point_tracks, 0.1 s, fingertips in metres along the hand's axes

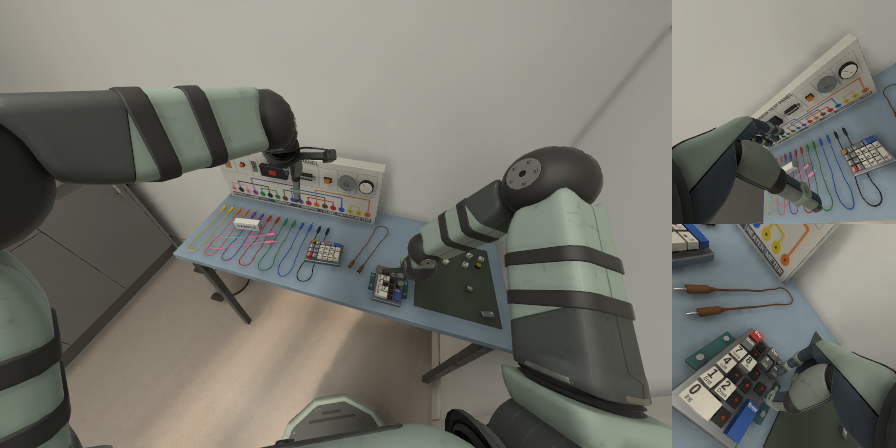R 204 171 706, -5 77 64, 31 -60 74, 15, tips 12 20 105, 13 59 106, 5 36 62, -8 34 55. L -93 -94 529, 0 68 73, 13 73 -68, 81, tips 13 10 103, 18 -89 104, 3 -89 105, -11 -90 102. Base. Camera 684, 0 -68 -73
0: (409.8, 251.0, 0.629)
1: (399.3, 281.6, 0.693)
2: (400.4, 272.9, 0.719)
3 thumb: (0.012, 0.020, 0.105)
4 index: (0.013, 0.059, 0.106)
5 middle: (0.005, 0.036, 0.062)
6 ring: (-0.008, 0.034, 0.055)
10: (288.0, 133.8, 0.441)
11: (295.9, 197.0, 0.495)
12: (295.5, 171.1, 0.563)
13 thumb: (0.013, 0.010, 0.103)
14 index: (0.018, -0.089, 0.104)
15 middle: (0.003, -0.089, 0.105)
16 ring: (-0.011, -0.090, 0.102)
base: (0.000, 0.000, 0.000)

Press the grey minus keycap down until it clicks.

0: (409.1, 252.5, 0.635)
1: (398.8, 282.7, 0.698)
2: (399.9, 274.1, 0.724)
3 thumb: (0.013, 0.019, 0.105)
5 middle: (0.005, 0.037, 0.062)
10: (288.0, 133.7, 0.441)
11: (296.0, 197.0, 0.495)
12: (295.6, 171.0, 0.563)
